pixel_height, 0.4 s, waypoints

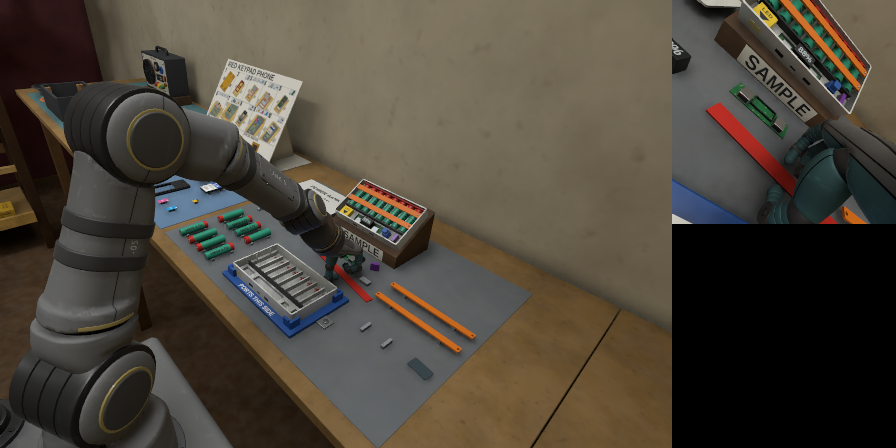R 44 511 634, 0 100 0, 84 0 55, 15, tips 14 20 90, 14 59 91, 5 36 62. Base. Camera 508, 3 52 86, 100 -6 0

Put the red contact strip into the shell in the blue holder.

R343276000500501500493t501505500i501493500m500500500 B500500500
